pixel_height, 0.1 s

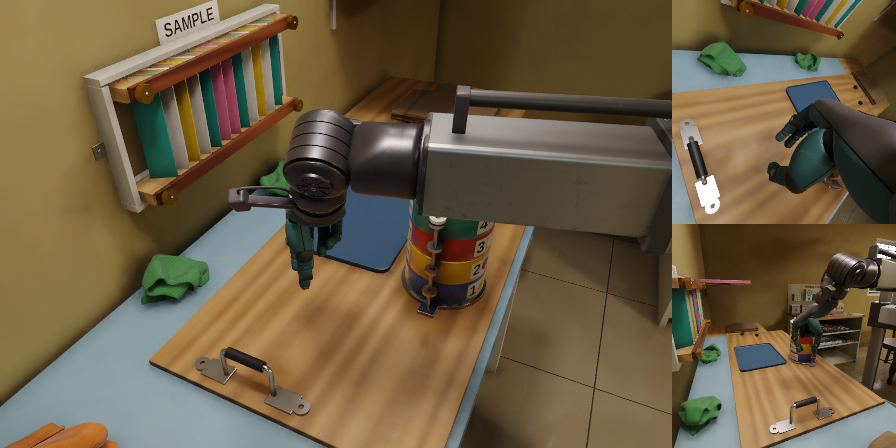R -54 460 538, -3 99 -16, -12 16 98, 30, tips 15 25 122, 24 70 123, 6 70 123, -8 31 79, -18 32 70. Base. Camera 640, -1 58 81, 100 2 0

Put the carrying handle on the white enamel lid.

R285288160498519498499t500500500i500500500m500500500r500500500l500501500 B500500500
